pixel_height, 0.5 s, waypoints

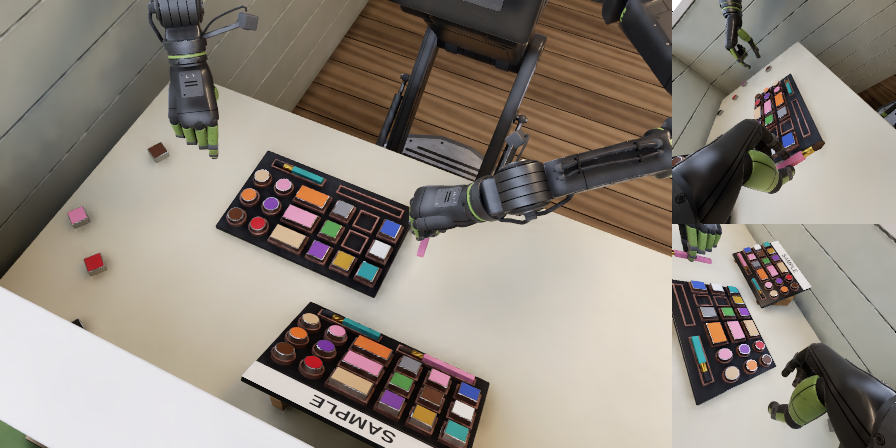R -210 842 685, 0 100 0, 14 0 -99, 26, tips 15 18 124, 15 75 125, 6 44 74, -10 40 66, -22 39 59. L 154 898 545, -2 100 4, 95 3 -31, 0, tips 15 -37 124, 16 -59 125, 7 -44 67, -10 -40 59, -21 -40 53. Base. Camera 965, 0 85 52, 100 0 0

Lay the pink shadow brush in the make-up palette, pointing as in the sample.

R212139123500500500501t500499500i500500500m500500500r500500500l500500500 L407206076506436507500t501489496i502511496m500499496r499498497l500499498 B500500500
